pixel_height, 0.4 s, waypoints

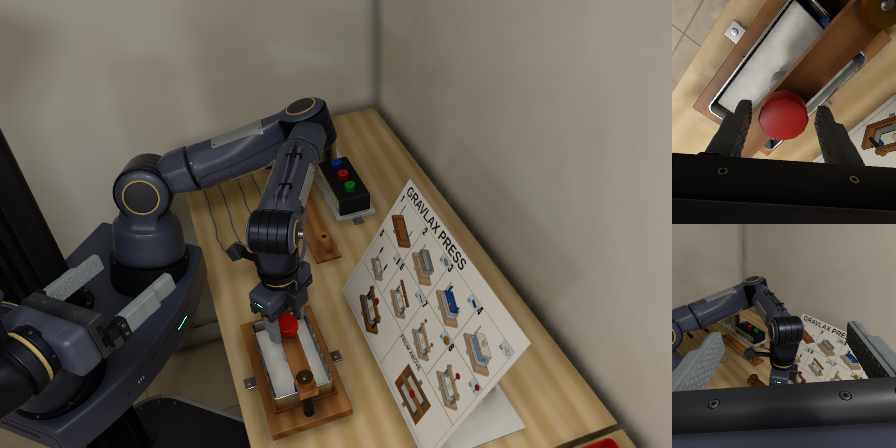R -263 496 477, 49 7 87, 86 -19 -47, 110. L -127 852 688, 0 100 0, 57 0 82, 56. Base. Camera 993, -3 67 74, 100 5 0

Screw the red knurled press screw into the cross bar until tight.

R125275497500500500500 L284306187496503498500 B500500500
